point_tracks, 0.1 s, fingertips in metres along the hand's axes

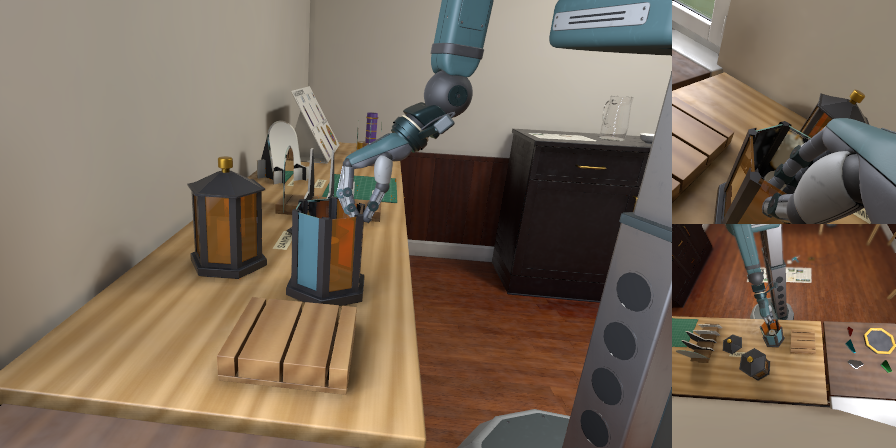R 41 -17 753, -12 99 6, -99 -13 9, 2, tips 15 38 125, 21 55 125, 4 55 126. Base. Camera 1123, 5 -94 -33
0: (369.7, 138.2, 0.746)
1: (367.1, 213.1, 0.752)
2: (353.7, 211.4, 0.754)
3 thumb: (0.015, 0.038, 0.125)
4 index: (0.021, 0.055, 0.125)
5 middle: (0.004, 0.055, 0.126)
base: (0.000, 0.000, 0.000)

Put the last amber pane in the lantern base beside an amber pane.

0: (369.5, 120.0, 0.746)
1: (376.5, 196.4, 0.751)
2: (342.8, 192.0, 0.756)
3 thumb: (0.015, 0.017, 0.123)
4 index: (0.021, 0.076, 0.125)
5 middle: (0.004, 0.073, 0.126)
